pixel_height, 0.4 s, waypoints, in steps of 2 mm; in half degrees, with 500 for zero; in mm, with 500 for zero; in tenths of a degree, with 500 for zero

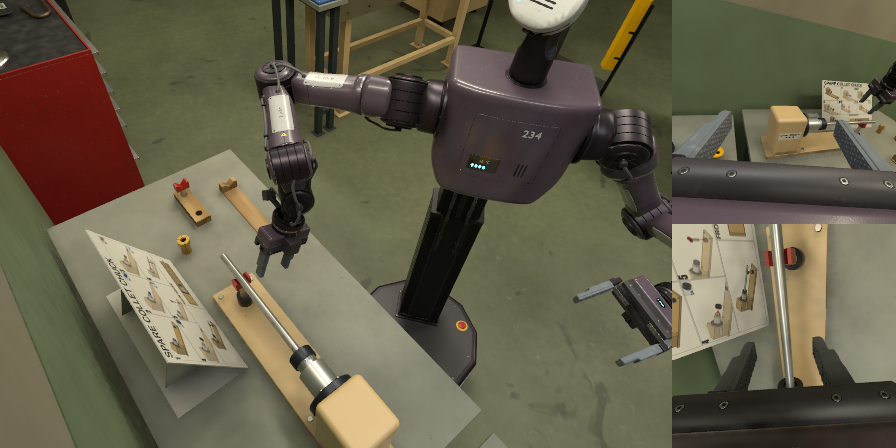R -102 851 581, -26 94 -20, 74 33 59, 60. L 502 690 362, -94 11 -33, -34 -10 94, 110. Base. Camera 1928, 4 77 64, 100 -5 0

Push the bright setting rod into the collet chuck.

R272265539501500499500 L601327619 B500500500
